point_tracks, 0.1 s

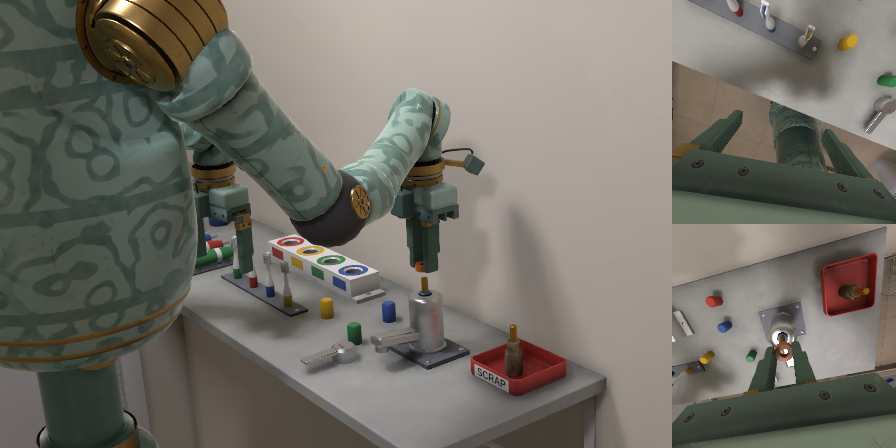R 128 54 1507, 6 95 31, 55 22 -81, 22. L -180 52 1641, 6 95 31, 68 18 -71, 110. Base. Camera 669, -7 -95 -31
0: (419.6, 180.5, 1.471)
1: (414.0, 256.3, 1.524)
2: (431.9, 263.6, 1.490)
10: (213.8, 183.0, 1.604)
11: (246.9, 264.6, 1.595)
12: (197.3, 247.7, 1.687)
base: (0.000, 0.000, 0.000)

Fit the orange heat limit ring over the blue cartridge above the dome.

0: (420.4, 184.6, 1.474)
1: (416.6, 260.5, 1.525)
2: (431.1, 266.6, 1.498)
10: (213.7, 182.9, 1.604)
11: (246.9, 264.5, 1.595)
12: (197.2, 247.6, 1.687)
